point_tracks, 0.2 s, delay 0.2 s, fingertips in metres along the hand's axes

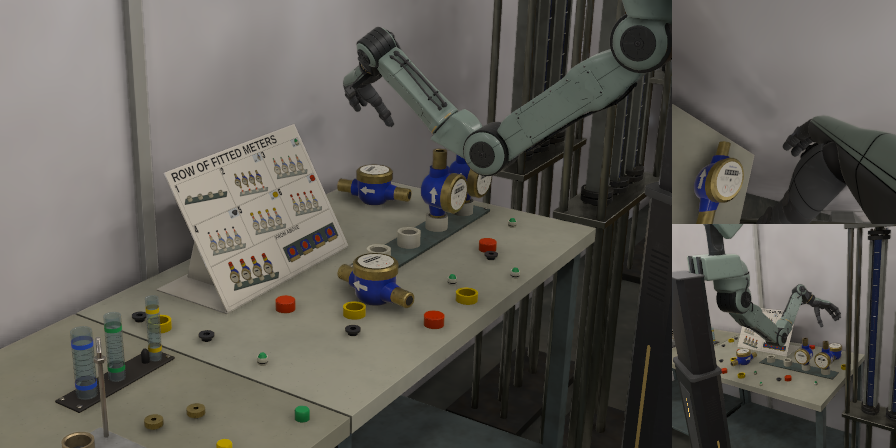R 90 -271 2595, 36 67 64, -55 -40 73, 104, tips 20 -5 149, 27 117 150, 6 118 149, -16 118 146. Base. Camera 941, 0 -93 -37
0: (354.6, 72.9, 2.518)
1: (387.2, 119.3, 2.549)
2: (357.5, 102.7, 2.640)
3 thumb: (0.020, -0.005, 0.149)
4 index: (0.027, 0.117, 0.150)
5 middle: (0.006, 0.118, 0.149)
6 ring: (-0.016, 0.118, 0.146)
base: (0.000, 0.000, 0.000)

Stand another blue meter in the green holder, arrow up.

0: (350.2, 83.0, 2.573)
1: (377.4, 132.5, 2.579)
2: (360.4, 116.6, 2.686)
4 index: (0.027, 0.118, 0.150)
base: (0.000, 0.000, 0.001)
